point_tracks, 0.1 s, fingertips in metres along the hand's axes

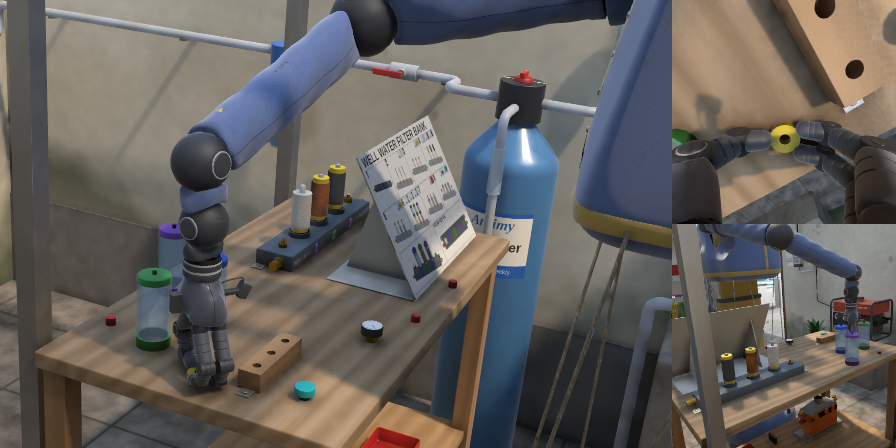R -222 244 1576, -9 93 35, 48 34 -81, 25, tips 0 -25 158, 15 23 160, -15 22 160. Base. Camera 798, 8 -93 -35
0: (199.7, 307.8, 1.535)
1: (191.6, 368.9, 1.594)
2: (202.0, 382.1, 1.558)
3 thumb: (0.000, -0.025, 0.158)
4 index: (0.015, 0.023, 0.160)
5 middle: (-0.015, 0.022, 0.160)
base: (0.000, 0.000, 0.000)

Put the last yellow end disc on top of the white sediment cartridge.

0: (202.5, 295.5, 1.532)
1: (195.9, 359.3, 1.585)
2: (203.0, 367.9, 1.561)
3 thumb: (0.000, -0.022, 0.157)
4 index: (0.015, 0.021, 0.159)
5 middle: (-0.015, 0.018, 0.159)
